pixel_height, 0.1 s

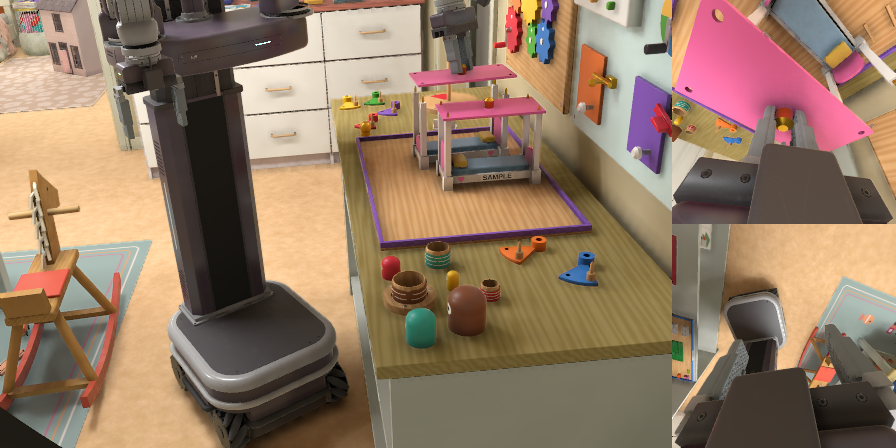R -371 413 1284, 0 100 0, -84 0 -54, 94. L 253 417 1568, 15 96 -22, 81 0 58, 22. Base. Camera 667, -3 45 89, 100 7 0

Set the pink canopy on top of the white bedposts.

R155124253500500500500 L459063244501500500493 B500500500
